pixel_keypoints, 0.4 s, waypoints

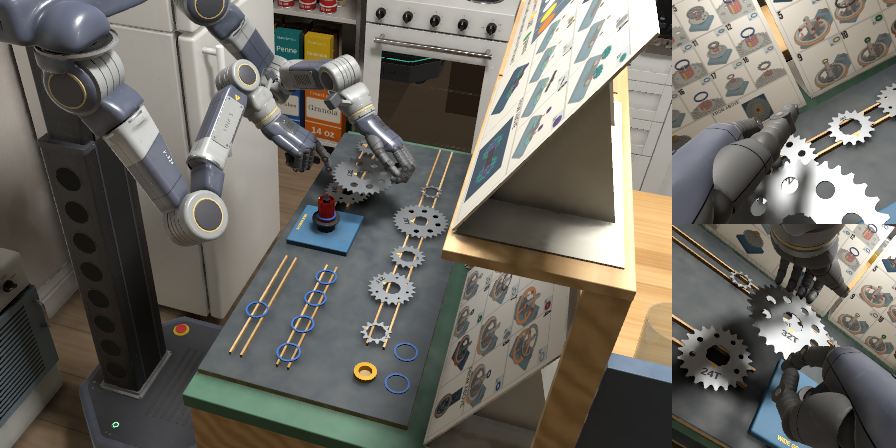R -75 -111 1451, 2 77 64, 95 18 -24, 0, tips 33 78 94, 29 109 121, 6 40 64, -10 37 59, -22 38 55. L 90 -89 1438, -9 93 34, -93 -20 31, 0, tips 64 -96 80, 23 -80 105, 5 -85 111, -13 -79 106, -31 -69 91. Base. Camera 899, 3 -80 -61

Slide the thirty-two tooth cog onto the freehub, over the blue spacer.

R446350483445424483454426483t500500499i502513494m500500500r500500501l500501501 L531360477520444478529447478t500499499i500500500m501507499r501503500l500500500 B499500500
